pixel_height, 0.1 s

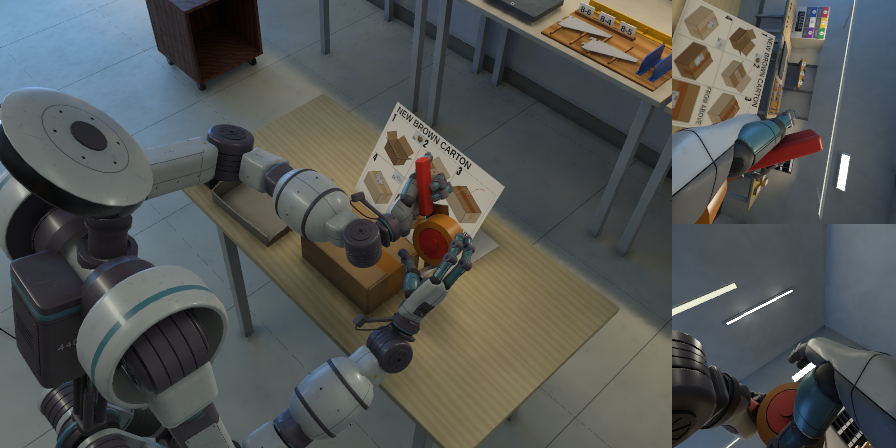R 194 1161 945, 16 -31 94, 65 -68 -34, 119, tips 21 -29 143, 30 145 144, 6 146 145. L 251 1064 1047, 87 -50 4, -23 -49 -84, 0, tips 84 -118 98, 31 -51 93, 7 -55 85. Base. Camera 1483, -1 75 66, 100 1 0

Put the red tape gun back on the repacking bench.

R436239320499500499500t500504502i500488507m500488507 L456180421499500501500t499500501i501500494m501498494
